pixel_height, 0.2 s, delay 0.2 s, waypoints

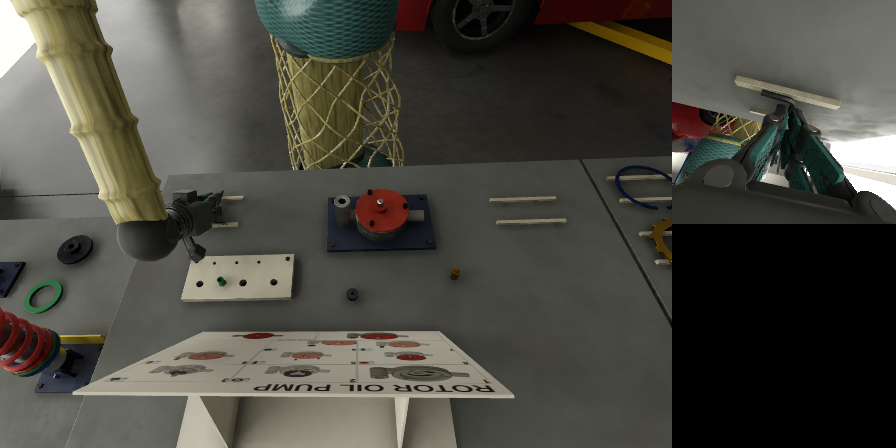R -305 598 496, 6 64 77, -100 -1 9, 5. Base. Camera 632, -5 81 59, 100 6 0

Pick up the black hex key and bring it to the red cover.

R210203039500500500495 B500500501
